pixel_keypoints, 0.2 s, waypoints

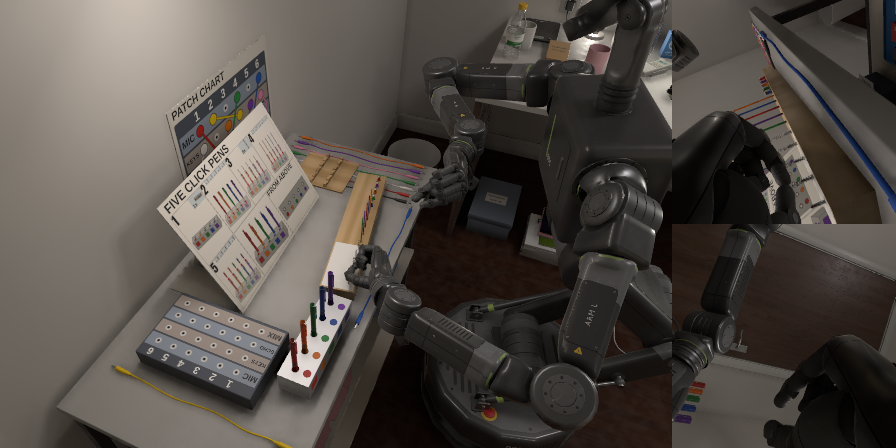R 176 -48 1024, -87 46 -16, 37 42 -83, 4, tips 15 33 124, 16 61 125, 6 43 75, -10 40 66, -21 39 60. L 31 95 1131, -78 -11 62, -56 57 -60, 0, tips 17 -38 107, 19 -52 109, 6 -43 74, -10 -40 66, -22 -39 59. Base. Camera 1695, 0 -71 -70

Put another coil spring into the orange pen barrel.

R632424500582461497587466502t500500500i500500500m500500500r500500500l500501499 L557572497510562497515554497t500497498i500504498m500500498r500500497l500500497 B500500500
